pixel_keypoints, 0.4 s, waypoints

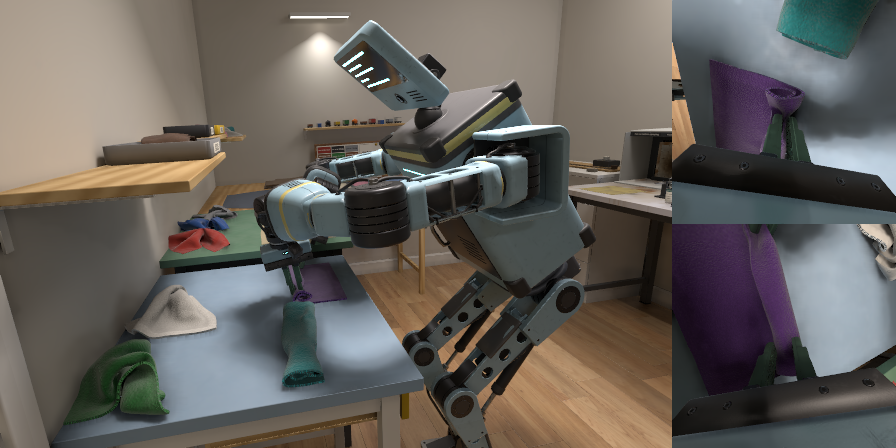R -110 105 1079, -35 93 -6, -89 -36 -27, 23. L -95 153 933, 19 91 38, -96 26 -14, 8. Base. Camera 1162, -5 -97 -25

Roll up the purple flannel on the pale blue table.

R463484490468550497450547497 L447528501456596502464593500 B500500500
